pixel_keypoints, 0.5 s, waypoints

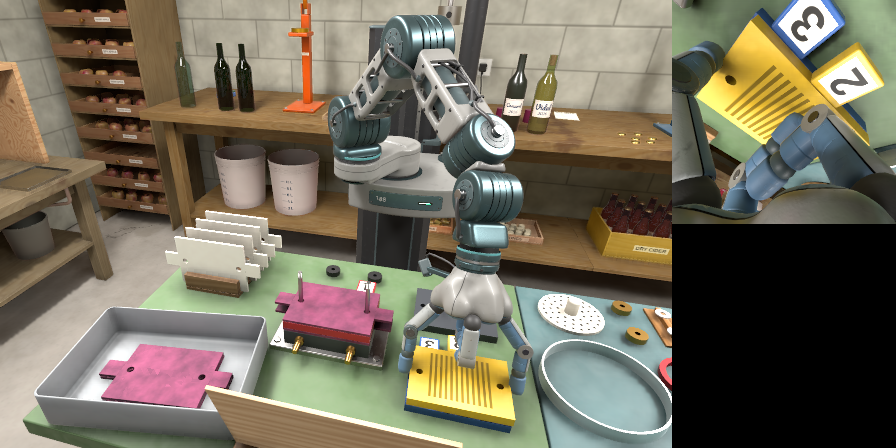R 183 219 604, -9 98 16, 97 12 -21, 137, tips 0 -79 159, -23 0 97, 0 77 157, 14 0 130. Base. Camera 510, 1 -88 -48

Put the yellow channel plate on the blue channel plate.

R634604501573705498674734503t500504505i499500501m500494504r502500498 B500500500
